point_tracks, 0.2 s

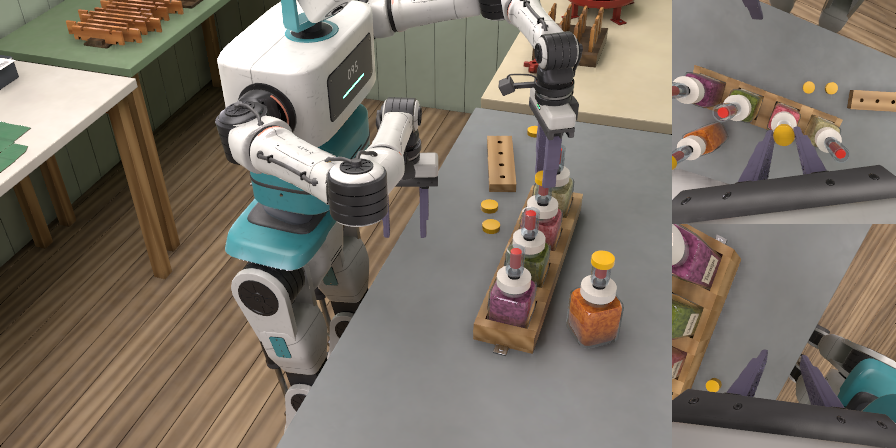R 136 11 1601, 8 79 61, -99 0 13, 60. L 404 -96 1568, 8 79 61, -8 -60 80, 37. Base. Camera 1096, -8 -79 -61
0: (402.3, 178.2, 1.528)
1: (424.4, 228.5, 1.596)
2: (383.8, 228.5, 1.606)
10: (549.7, 119.2, 1.496)
11: (540.4, 165.3, 1.591)
12: (548.9, 181.6, 1.546)
base: (0.000, 0.000, 0.000)

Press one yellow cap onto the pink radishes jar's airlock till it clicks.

0: (402.5, 178.4, 1.528)
1: (424.5, 228.7, 1.596)
2: (383.9, 228.7, 1.606)
10: (549.6, 124.0, 1.503)
11: (541.0, 171.0, 1.594)
12: (548.0, 184.4, 1.557)
